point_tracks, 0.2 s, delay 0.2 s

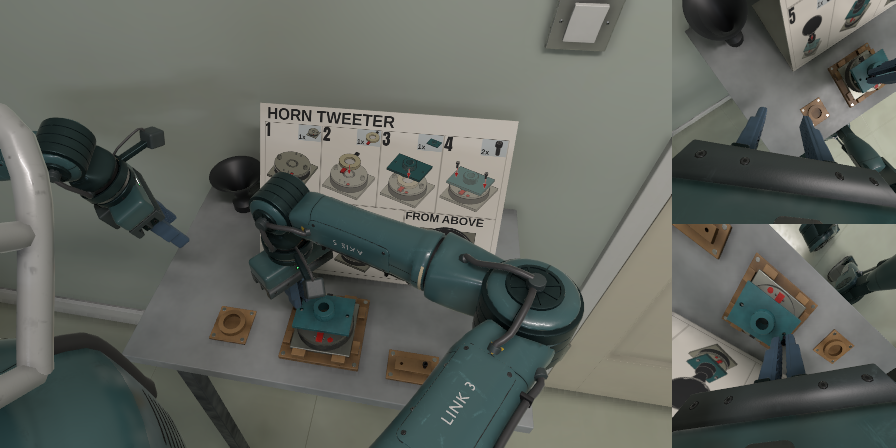R -57 113 728, 5 66 75, -77 50 -39, 7. L -256 6 731, 35 46 82, 55 61 -58, 47. Base. Camera 709, -5 -67 -74
0: (288.9, 247.4, 0.639)
1: (305.4, 290.4, 0.734)
2: (291.3, 300.2, 0.723)
10: (115.8, 187.2, 0.633)
11: (179.7, 240.5, 0.712)
12: (164.8, 214.2, 0.750)
base: (0.000, 0.000, 0.000)

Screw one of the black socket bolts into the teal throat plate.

0: (289.9, 249.3, 0.644)
1: (303.3, 292.8, 0.738)
2: (293.8, 300.6, 0.729)
10: (115.8, 187.2, 0.633)
11: (179.7, 240.5, 0.712)
12: (164.8, 214.3, 0.750)
